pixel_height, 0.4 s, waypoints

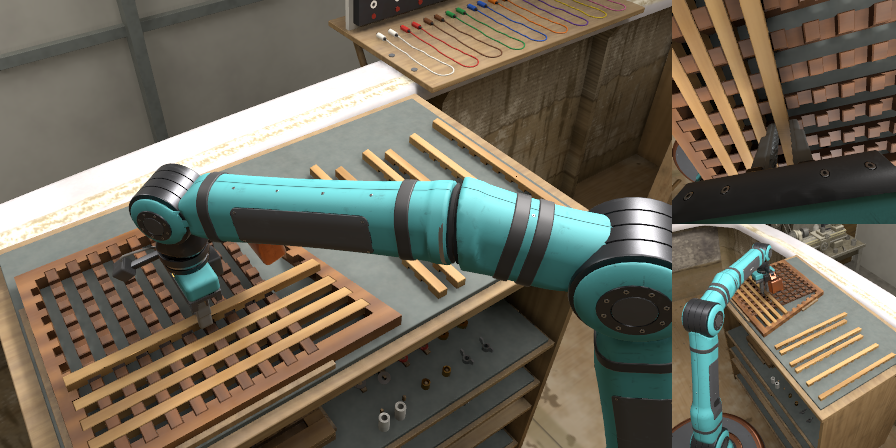R -224 732 601, 0 100 0, -55 0 84, 17. Camera 788, -1 67 74, 100 2 0

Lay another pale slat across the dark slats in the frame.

R201319043500500500483
